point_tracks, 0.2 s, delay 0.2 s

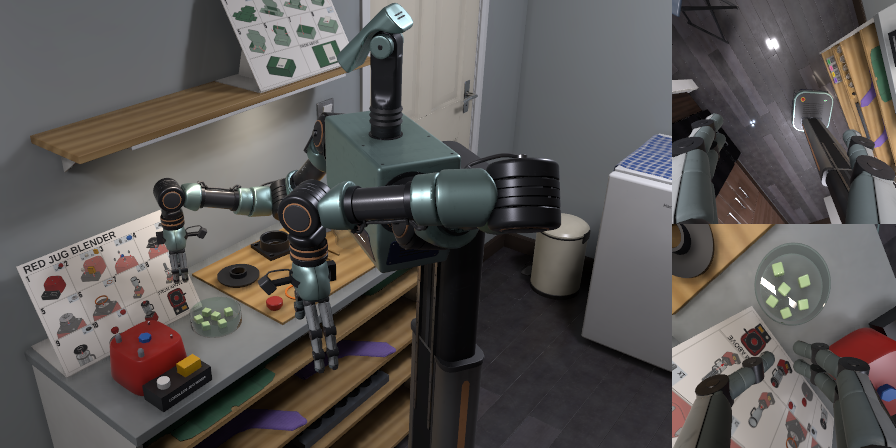R -416 134 1914, 2 89 46, 28 44 -85, 20, tips 0 -19 145, 12 18 146, -12 18 146. L -39 184 1187, 2 89 46, -32 -43 85, 126, tips 0 75 145, 12 -74 147, -12 -74 147. Base. Camera 1158, -2 -89 -46
0: (173.5, 233.8, 1.858)
1: (178.3, 269.8, 1.931)
2: (179.6, 277.2, 1.897)
3: (0.000, -0.019, 0.145)
4: (0.012, 0.018, 0.146)
5: (-0.012, 0.018, 0.146)
10: (308.9, 272.2, 1.132)
11: (299.2, 311.1, 1.249)
12: (325.3, 360.5, 1.125)
13: (0.000, 0.075, 0.145)
14: (0.012, -0.074, 0.147)
15: (-0.012, -0.074, 0.147)
base: (0.000, 0.000, 0.000)

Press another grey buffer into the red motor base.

0: (173.7, 233.7, 1.854)
1: (178.5, 269.7, 1.926)
2: (180.0, 277.2, 1.892)
10: (310.2, 275.1, 1.127)
11: (300.2, 313.5, 1.244)
12: (326.6, 363.7, 1.121)
base: (0.003, 0.084, -0.146)
